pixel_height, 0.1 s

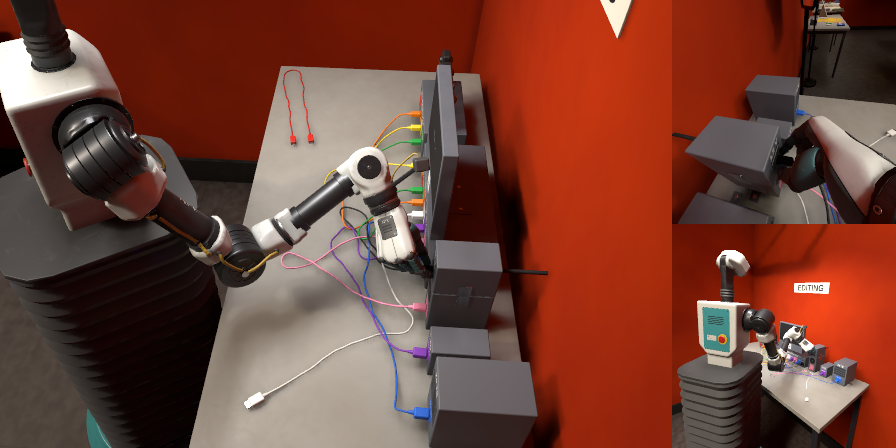R 175 923 748, 61 79 -1, -13 9 -99, 5, tips 9 35 123, 15 65 126, 7 45 62, -10 43 56, -22 42 51. Base. Camera 1089, 0 73 68, 100 0 0

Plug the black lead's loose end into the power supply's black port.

R421263171500500500511t505490501i500505499m500498507r500499503l500499503 B500500500
